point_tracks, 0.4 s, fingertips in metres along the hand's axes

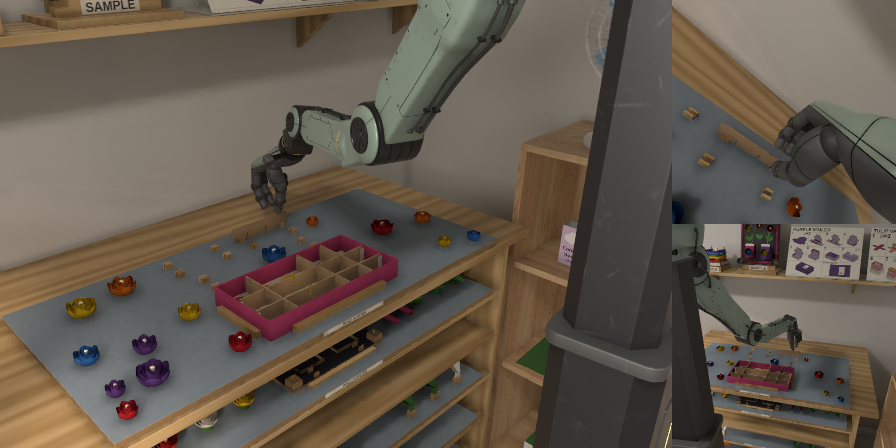R -150 -50 1505, 3 86 50, -66 -36 66, 20, tips 20 36 148, 31 76 150, 8 76 150, -13 48 80. Base. Camera 1506, 0 -91 -41
0: (267.5, 155.7, 1.445)
1: (276.7, 205.0, 1.492)
2: (266.6, 199.3, 1.519)
3 thumb: (0.020, 0.036, 0.148)
4 index: (0.031, 0.076, 0.150)
5 middle: (0.008, 0.076, 0.150)
6 ring: (-0.013, 0.048, 0.080)
base: (0.000, 0.000, 0.000)

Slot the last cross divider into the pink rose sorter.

0: (266.7, 156.2, 1.450)
1: (275.8, 205.2, 1.498)
2: (265.5, 199.5, 1.524)
5 middle: (0.008, 0.075, 0.150)
